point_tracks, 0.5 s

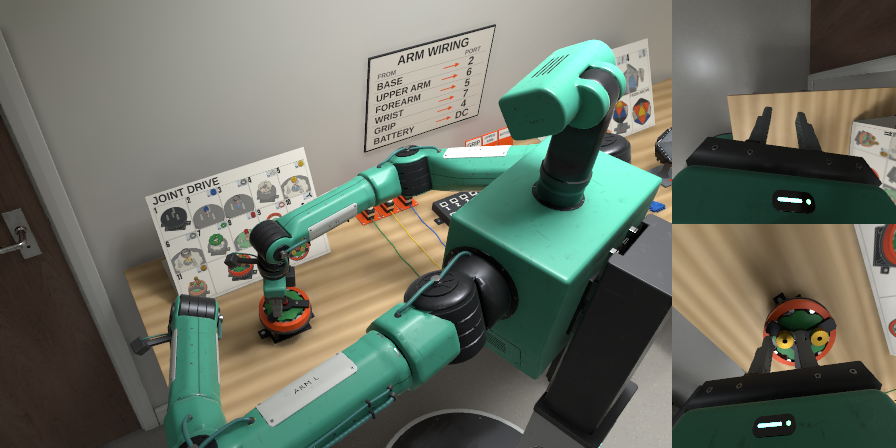R -136 187 1380, -1 72 69, -9 -69 72, 33. L -323 294 1215, -34 62 70, -28 -78 56, 36. Base. Camera 1996, 1 -72 -69
0: (273.0, 269.2, 1.297)
1: (276.6, 313.1, 1.361)
2: (276.1, 294.9, 1.399)
10: (185.7, 338.8, 1.130)
11: (174.4, 355.2, 1.230)
12: (177.9, 380.3, 1.199)
base: (0.000, 0.000, 0.000)

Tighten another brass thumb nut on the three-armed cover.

0: (273.0, 269.1, 1.297)
1: (287.0, 306.9, 1.374)
2: (265.6, 300.8, 1.386)
